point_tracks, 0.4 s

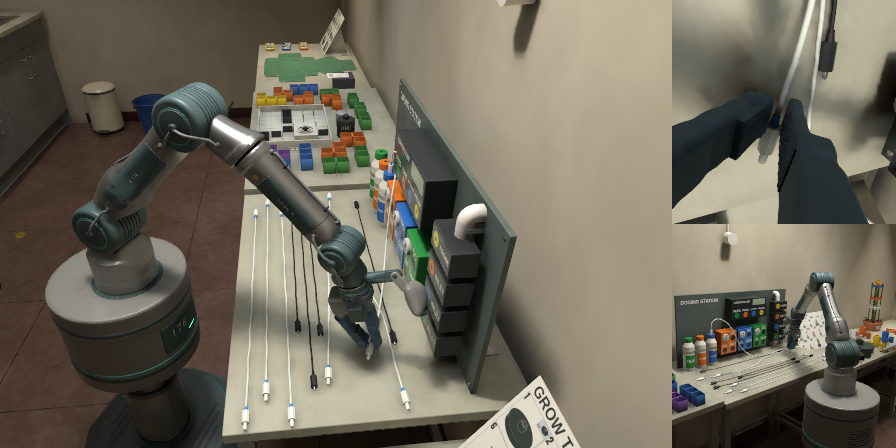R 83 255 1061, 29 82 49, 94 -14 -31, 11. Base. Camera 849, 1 -83 -56
0: (358.3, 298.8, 1.002)
1: (366.0, 340.3, 1.066)
2: (379.9, 339.3, 1.056)
base: (0.000, 0.000, 0.000)

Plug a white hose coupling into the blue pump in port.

0: (352.7, 295.2, 0.998)
1: (363.1, 336.5, 1.061)
2: (372.0, 335.3, 1.056)
